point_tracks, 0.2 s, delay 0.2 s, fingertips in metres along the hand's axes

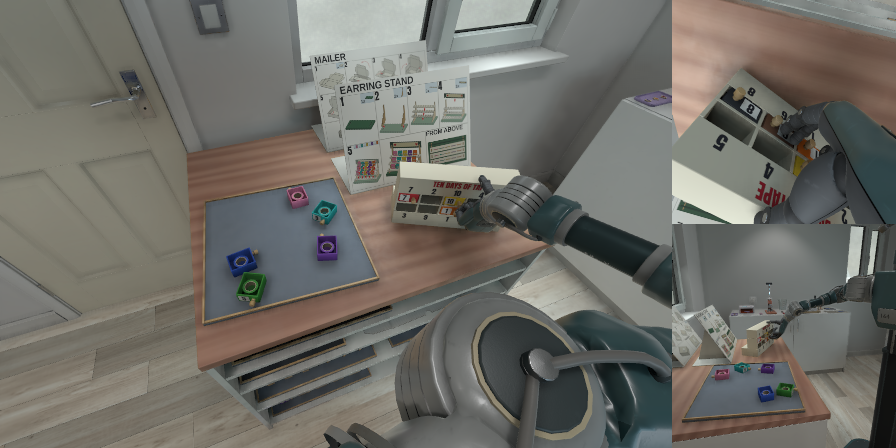R 335 -61 702, 12 -58 80, -2 81 59, 81, tips 13 0 125, 23 98 125, 6 93 126, -10 40 66, -21 39 59. Base. Head -50 48. Camera 1421, 0 -67 -74
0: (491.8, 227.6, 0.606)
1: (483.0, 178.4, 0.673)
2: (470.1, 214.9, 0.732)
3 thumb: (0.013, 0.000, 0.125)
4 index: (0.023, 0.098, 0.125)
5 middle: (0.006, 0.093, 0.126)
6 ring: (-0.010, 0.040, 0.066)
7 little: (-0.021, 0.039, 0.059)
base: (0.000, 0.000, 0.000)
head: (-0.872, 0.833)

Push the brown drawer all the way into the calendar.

0: (500.8, 217.6, 0.571)
1: (484.8, 179.2, 0.663)
2: (475.2, 216.5, 0.699)
3 thumb: (0.014, 0.012, 0.126)
5 middle: (0.006, 0.097, 0.125)
6 ring: (-0.010, 0.040, 0.067)
